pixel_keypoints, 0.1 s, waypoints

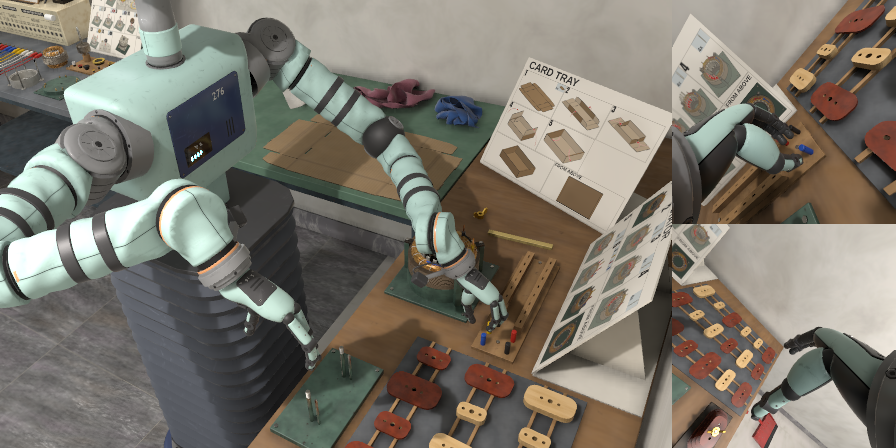R -70 150 798, 7 79 61, 85 27 -45, 81, tips 13 -10 103, 18 89 104, 3 90 105. L 278 186 1203, 12 80 59, -85 -23 48, 23, tips 13 -20 105, 20 -56 105, 5 -56 105. Base. Camera 1765, -7 -79 -61

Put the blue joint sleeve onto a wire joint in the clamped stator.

R431570500413654500477697500t500500500 L646581503637648501655656503t500498500i500500500m500500500 B500500500
